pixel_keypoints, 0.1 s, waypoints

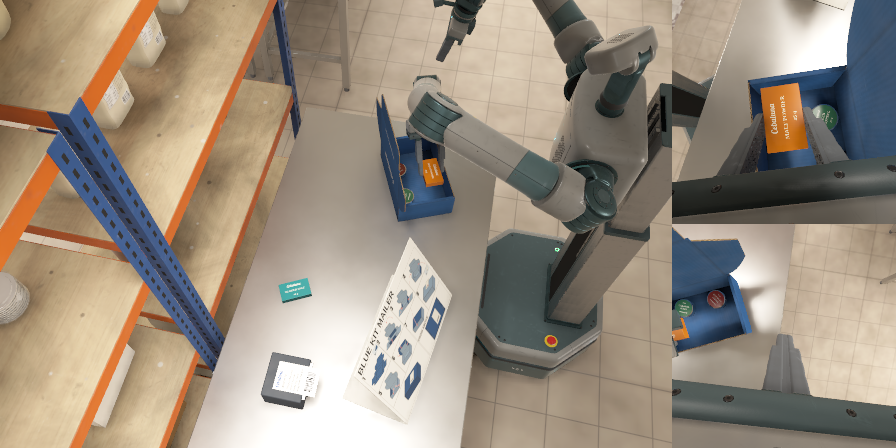R 321 -512 1812, -20 45 87, 24 -84 49, 0. L 292 -169 1824, 12 85 51, -98 17 -4, 53. Base. Camera 1626, -5 -51 -86

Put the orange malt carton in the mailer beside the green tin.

R618206500603253500604246500 L589391542581444541600440541 B500500500
